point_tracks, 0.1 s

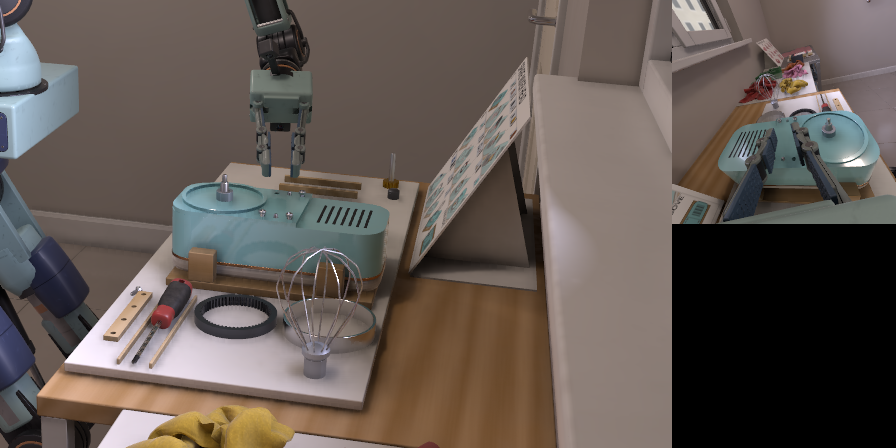R -79 -90 1559, 3 70 -72, -100 -2 -7, 27. Base. Camera 1366, 6 -93 -35
0: (280.0, 108.6, 1.645)
1: (296.4, 160.8, 1.561)
2: (263.3, 159.9, 1.557)
base: (0.000, 0.000, 0.000)

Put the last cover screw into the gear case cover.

0: (284.7, 97.4, 1.621)
1: (285.6, 156.0, 1.541)
2: (252.9, 152.8, 1.547)
